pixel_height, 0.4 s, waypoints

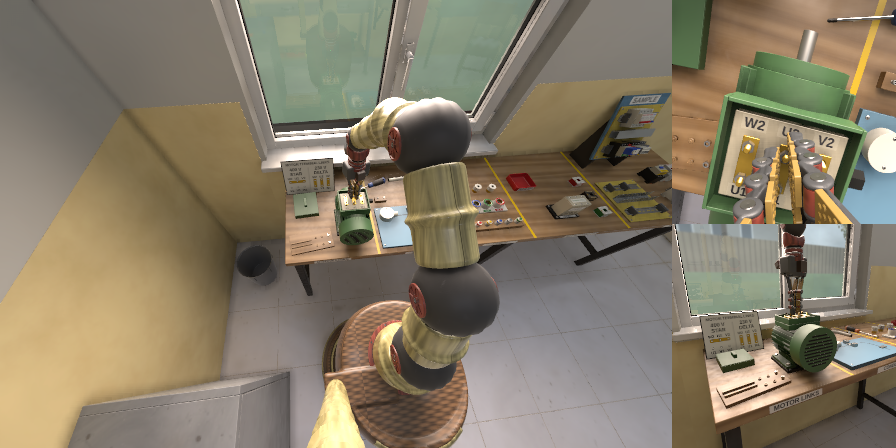R 74 746 596, 0 100 -1, 92 1 40, 7. Camera 950, 0 86 51, 100 0 0

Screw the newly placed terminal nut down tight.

R352192207500503499514
